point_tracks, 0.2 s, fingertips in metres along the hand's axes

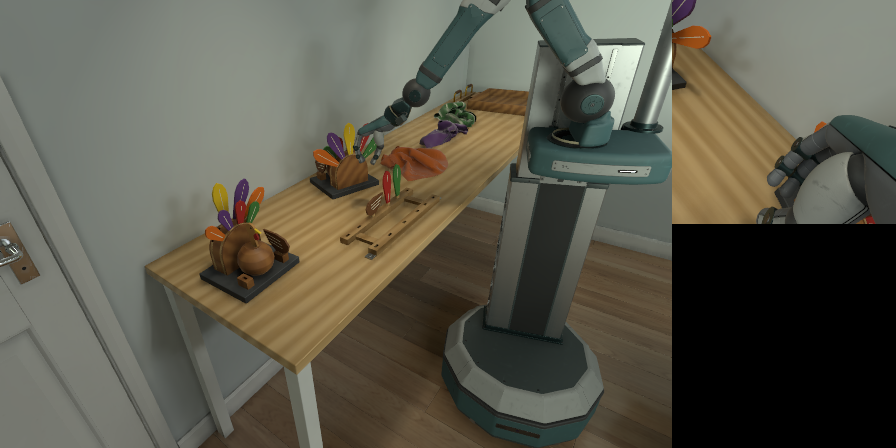R 95 -196 1212, -8 90 43, -90 -25 35, 20, tips 15 29 124, 24 64 125, 6 64 125. Base. Camera 653, -7 -85 -52
0: (371.1, 118.3, 1.161)
1: (372.6, 159.6, 1.205)
2: (360.4, 157.1, 1.219)
3 thumb: (0.015, 0.029, 0.124)
4 index: (0.024, 0.064, 0.125)
5 middle: (0.006, 0.064, 0.125)
base: (0.000, 0.000, 0.000)

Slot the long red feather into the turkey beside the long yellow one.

0: (386.7, 124.7, 1.201)
1: (386.7, 165.2, 1.233)
2: (375.9, 162.6, 1.254)
3 thumb: (0.015, 0.030, 0.124)
